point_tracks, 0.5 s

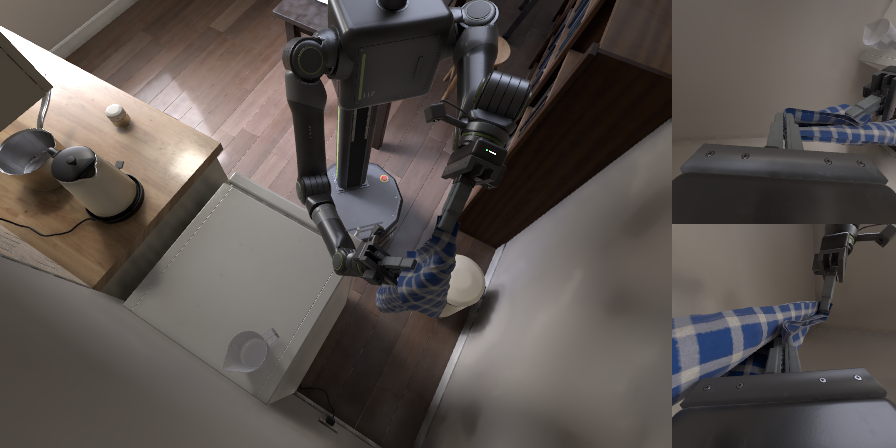R 150 82 687, 56 -6 -82, -70 -57 -44, 2. L 169 -2 535, -40 91 1, -1 -1 100, 3. Camera 1103, 1 -40 -92
0: (371.3, 262.6, 0.786)
1: (414.3, 267.8, 0.692)
2: (407.4, 261.9, 0.682)
10: (477.0, 150.2, 0.534)
11: (442.8, 221.9, 0.546)
12: (447.6, 222.0, 0.523)

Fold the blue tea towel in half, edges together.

0: (371.3, 262.7, 0.786)
1: (413.9, 267.4, 0.691)
2: (407.8, 262.2, 0.683)
10: (476.9, 150.1, 0.534)
11: (443.1, 221.7, 0.544)
12: (447.3, 221.8, 0.524)
